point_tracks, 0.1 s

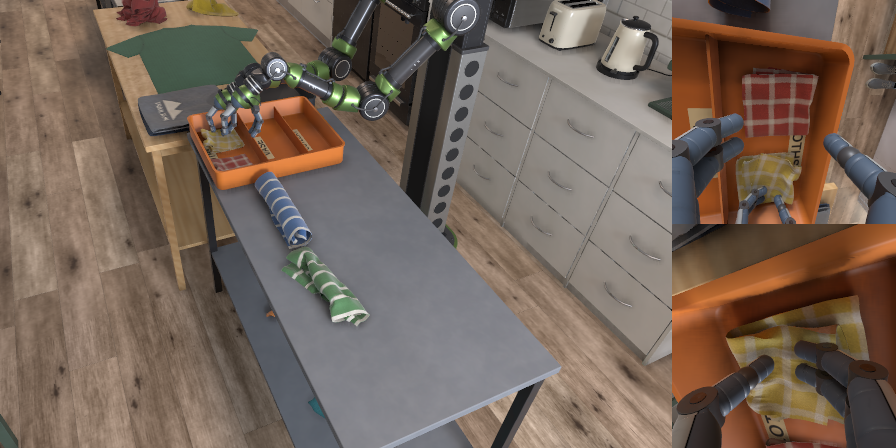R -420 -339 1950, -37 76 53, 88 12 46, 18, tips 0 -18 146, 12 18 147, -12 17 147. L -308 -298 1741, -27 79 56, -86 6 -50, 71, tips 0 45 146, 12 -44 147, -12 -44 147. Base. Camera 1083, 5 -75 -65
0: (226.7, 98.7, 1.887)
1: (212.5, 127.3, 1.942)
2: (222.9, 129.3, 1.959)
3: (0.000, -0.018, 0.146)
4: (0.012, 0.018, 0.147)
5: (-0.012, 0.017, 0.147)
10: (245.2, 95.4, 1.674)
11: (224.7, 129.4, 1.718)
12: (251.9, 130.2, 1.764)
13: (0.000, 0.045, 0.146)
14: (0.012, -0.044, 0.147)
15: (-0.012, -0.044, 0.147)
base: (0.000, 0.000, 0.000)

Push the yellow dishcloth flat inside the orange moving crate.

0: (227.0, 93.7, 1.872)
1: (212.5, 122.8, 1.927)
2: (224.5, 124.9, 1.946)
3: (0.000, -0.022, 0.146)
4: (0.012, 0.021, 0.147)
5: (-0.012, 0.021, 0.147)
10: (245.3, 95.4, 1.674)
11: (224.7, 129.4, 1.718)
12: (252.1, 130.2, 1.764)
